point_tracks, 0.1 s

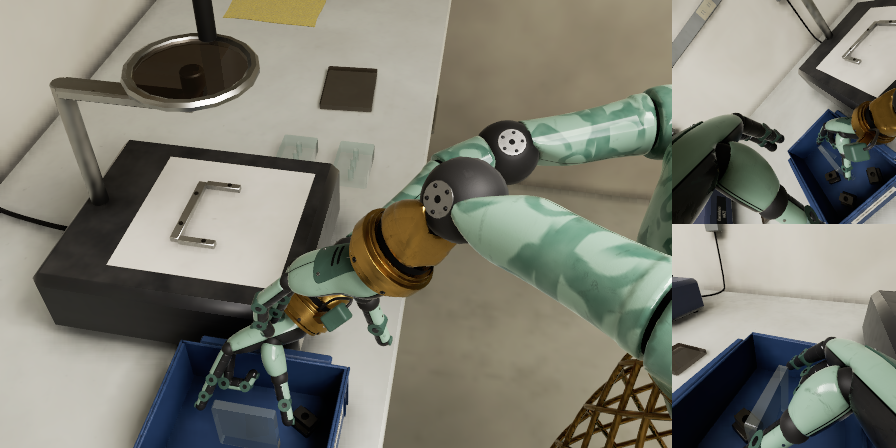R -101 203 723, -13 99 0, -98 -13 14, 61, tips 13 -11 103, 13 89 104, 5 36 63. L -8 89 570, 1 71 70, 98 13 -14, 81, tips 13 10 103, 18 -89 104, 3 -89 105. Camera 723, -1 -71 -70
0: (257.5, 299.5, 0.724)
1: (278.6, 414.4, 0.717)
2: (207.9, 401.8, 0.729)
3: (0.013, -0.011, 0.103)
4: (0.013, 0.089, 0.104)
5: (0.005, 0.036, 0.063)
10: (321.8, 227.9, 0.486)
11: (383.0, 335.2, 0.563)
12: (269.0, 317.7, 0.577)
13: (0.013, 0.010, 0.103)
14: (0.018, -0.089, 0.104)
15: (0.003, -0.089, 0.105)

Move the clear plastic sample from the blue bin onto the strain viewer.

0: (257.4, 299.3, 0.723)
1: (276.8, 413.9, 0.717)
2: (209.4, 402.0, 0.728)
3: (0.013, -0.007, 0.104)
4: (0.013, 0.086, 0.105)
10: (322.5, 227.5, 0.486)
11: (383.4, 335.0, 0.563)
12: (269.3, 317.5, 0.577)
